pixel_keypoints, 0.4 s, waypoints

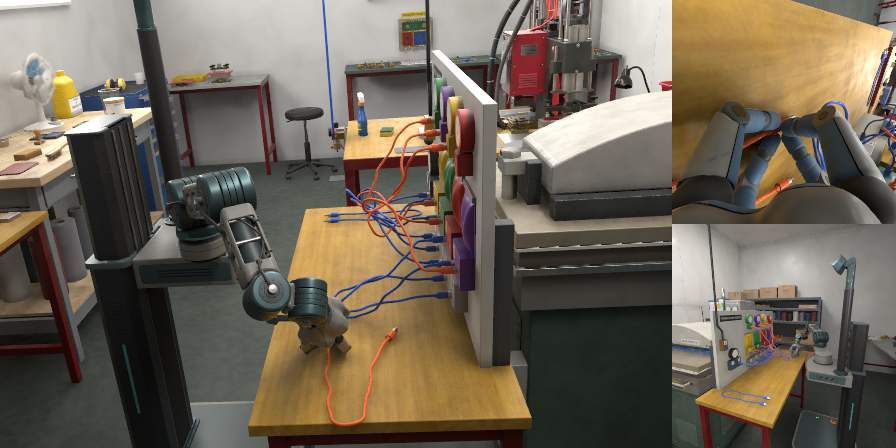R -15 235 1334, 14 38 92, 72 -68 17, 8, tips 0 -18 155, 8 0 150, 0 9 151, -19 0 155. Base. Camera 1522, -7 -93 -36

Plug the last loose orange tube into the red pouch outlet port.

R480634494487659495494650493t500510496i493500496m500493496r518500490 B500500500
